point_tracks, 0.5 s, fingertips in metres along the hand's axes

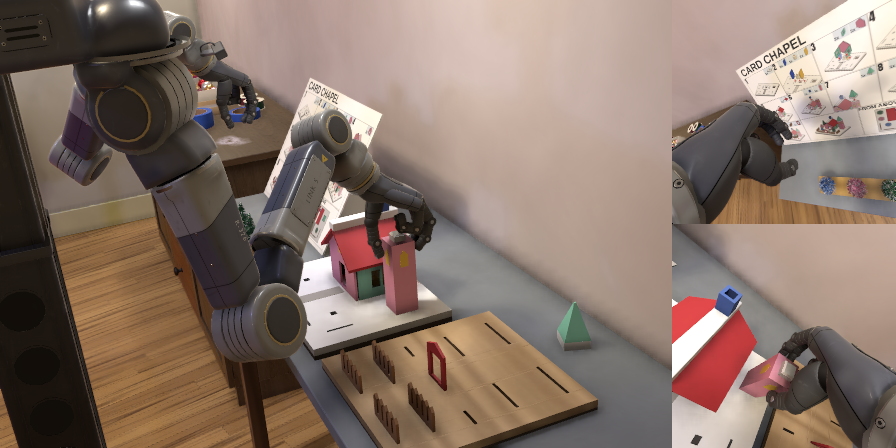R 99 34 1237, 10 92 38, 93 -23 30, 49, tips 15 14 125, 24 79 125, 6 79 125, -10 41 61, -22 40 55. L -207 -221 1643, 9 92 39, -70 34 -63, 28, tips 15 -25 124, 24 -68 125, 6 -68 125, -10 -40 66, -21 -39 59. Base. Camera 635, -9 -92 -39
0: (391.7, 173.2, 1.191)
1: (377.4, 249.2, 1.226)
2: (416.5, 239.1, 1.247)
3 thumb: (0.015, 0.014, 0.125)
4 index: (0.024, 0.079, 0.125)
5 middle: (0.006, 0.079, 0.125)
6 ring: (-0.010, 0.041, 0.061)
7 little: (-0.022, 0.040, 0.055)
10: (229.5, 62.5, 1.596)
11: (228.7, 121.7, 1.627)
12: (246.2, 116.1, 1.658)
13 thumb: (0.015, -0.025, 0.124)
14 index: (0.024, -0.068, 0.125)
15 middle: (0.006, -0.068, 0.125)
16 ring: (-0.010, -0.040, 0.066)
17 little: (-0.021, -0.039, 0.059)
base: (0.000, 0.000, 0.000)

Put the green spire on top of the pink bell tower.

0: (390.6, 159.9, 1.183)
1: (376.0, 236.8, 1.219)
2: (415.6, 226.7, 1.240)
3 thumb: (0.016, 0.014, 0.125)
6 ring: (-0.010, 0.041, 0.065)
7 little: (-0.021, 0.038, 0.058)
10: (229.5, 62.5, 1.596)
11: (228.7, 121.8, 1.628)
12: (246.1, 116.1, 1.658)
13 thumb: (0.015, -0.026, 0.124)
